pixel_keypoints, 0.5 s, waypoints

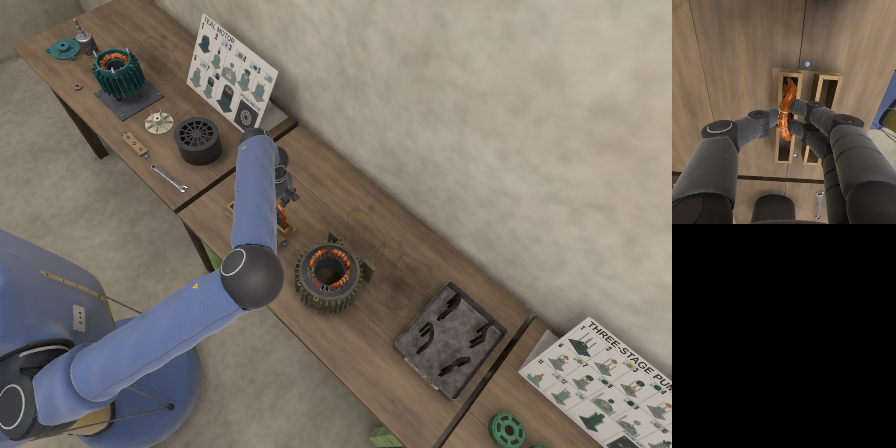R -188 -57 1408, -7 46 89, -68 62 -38, 9, tips 0 -16 176, 15 15 178, -15 15 178. Base. Camera 1360, 8 -47 -88

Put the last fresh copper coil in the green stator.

R441411405446444411441449414t500519492i500484493m500485494 B500500500
